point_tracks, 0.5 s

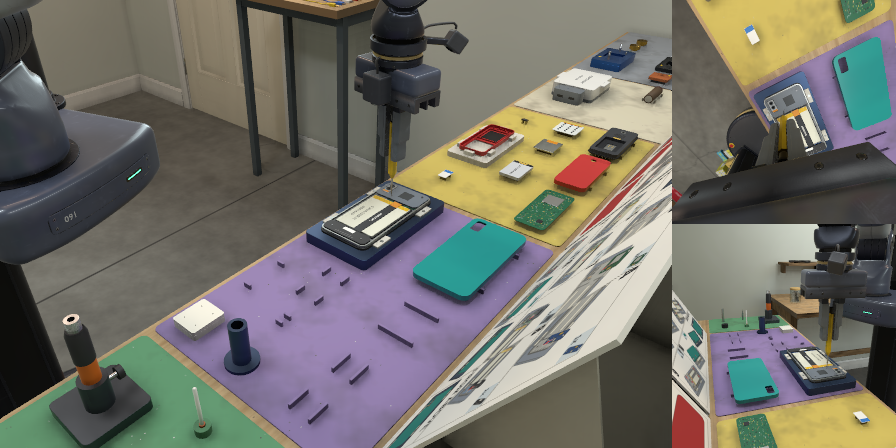R 78 -103 788, 1 84 55, 64 42 -64, 11. Base. Camera 449, -1 -83 -55
0: (396.3, 61.4, 0.722)
1: (383.8, 144.3, 0.798)
2: (399.8, 151.9, 0.778)
base: (0.000, 0.000, 0.000)

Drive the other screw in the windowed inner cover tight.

0: (398.2, 61.7, 0.720)
1: (386.7, 149.4, 0.784)
2: (400.5, 147.5, 0.788)
